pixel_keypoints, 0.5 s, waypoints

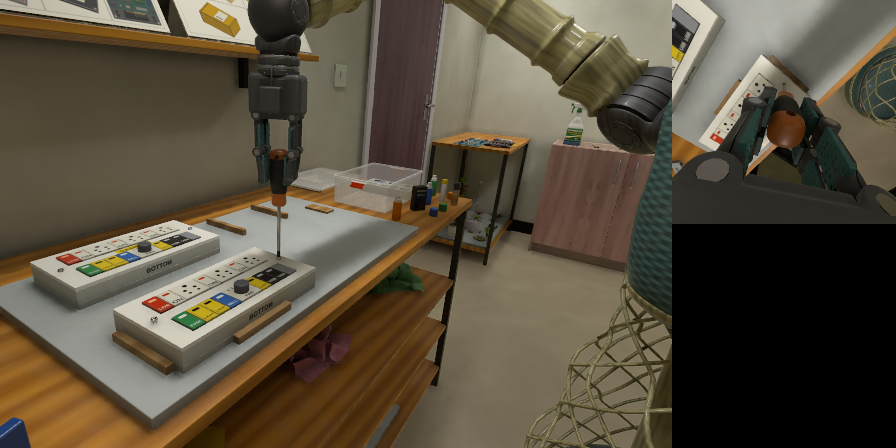R -94 -87 654, -5 94 34, 99 9 -12, 28. Base. Camera 1138, 5 -94 -34

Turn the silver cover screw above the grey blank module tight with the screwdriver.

R442298497430413492454414503
